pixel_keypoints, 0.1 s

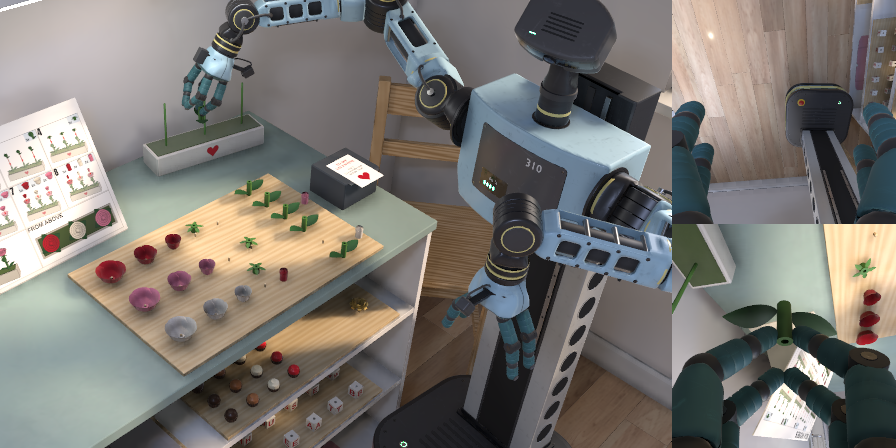R -308 -260 1916, -50 81 31, 47 56 -69, 8, tips 19 -11 131, 19 13 131, -19 7 131, -19 -7 130. L 229 175 1328, -8 79 61, -64 -50 58, 112, tips 19 66 131, 19 -66 131, -19 -66 131, -19 66 131. Base. Camera 2012, 8 -79 -61

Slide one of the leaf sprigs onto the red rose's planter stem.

R375238506348301509349308512t500502499i500497499m500499500r500501500 L665582500618635500683710500 B500500500
